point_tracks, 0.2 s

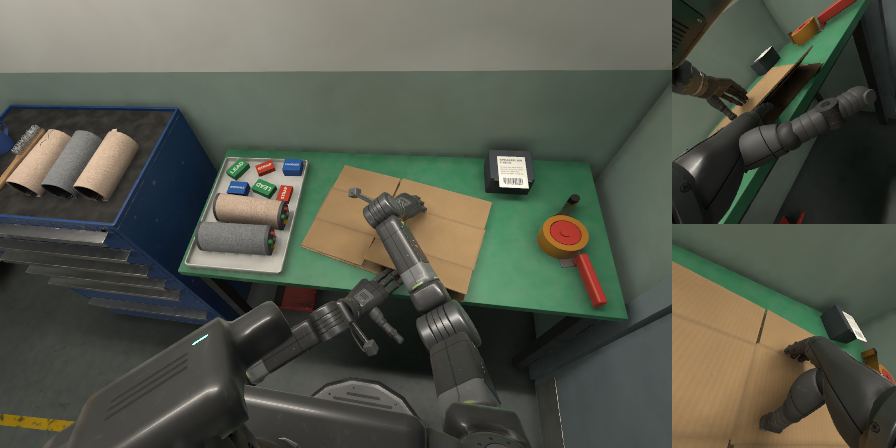R 189 -14 1073, 13 50 86, 63 -71 32, 96, tips 17 -12 122, 21 106 124, 4 106 125, -13 107 122, -28 104 102. L 117 216 982, 27 37 89, -66 74 -11, 96, tips 123 -15 40, 27 -142 98, 0 -155 100, -17 -141 102, -17 -40 55. Base. Camera 945, -12 -53 -84
0: (400.6, 195.1, 0.970)
1: (388.2, 232.6, 1.054)
2: (410.9, 204.5, 1.091)
3: (0.017, -0.012, 0.122)
4: (0.021, 0.106, 0.124)
5: (0.004, 0.106, 0.125)
6: (-0.013, 0.107, 0.122)
7: (-0.028, 0.104, 0.102)
10: (370.5, 295.2, 0.875)
11: (364.6, 320.8, 0.975)
12: (392.6, 287.4, 0.988)
13: (0.123, -0.015, 0.040)
14: (0.027, -0.142, 0.098)
15: (0.000, -0.155, 0.100)
16: (-0.017, -0.141, 0.102)
17: (-0.017, -0.040, 0.055)
base: (0.000, 0.000, 0.000)

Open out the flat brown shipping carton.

0: (400.5, 199.5, 0.980)
1: (389.0, 235.6, 1.065)
2: (410.1, 209.9, 1.100)
3: (0.018, -0.009, 0.123)
5: (0.004, 0.096, 0.127)
10: (364.9, 293.5, 0.885)
11: (362.1, 316.7, 0.990)
12: (389.0, 283.0, 0.996)
14: (0.027, -0.143, 0.098)
15: (-0.005, -0.159, 0.093)
17: (-0.017, -0.039, 0.055)
